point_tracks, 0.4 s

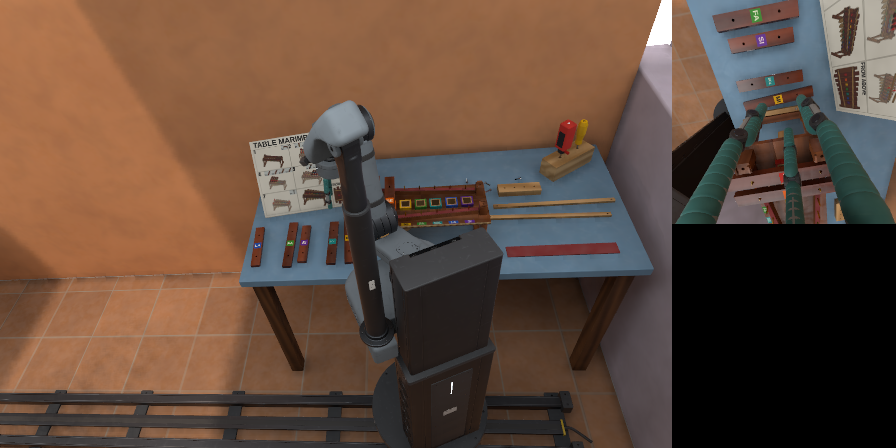R -2 -88 1624, 8 63 77, -49 -65 58, 54. Base. Camera 1329, -15 -67 -73
0: (331.4, 171.9, 1.532)
1: (339.8, 204.0, 1.603)
2: (329.2, 190.5, 1.646)
base: (0.000, 0.000, 0.000)

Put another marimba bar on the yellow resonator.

0: (333.6, 196.3, 1.619)
1: (342.6, 225.7, 1.688)
2: (332.2, 212.8, 1.732)
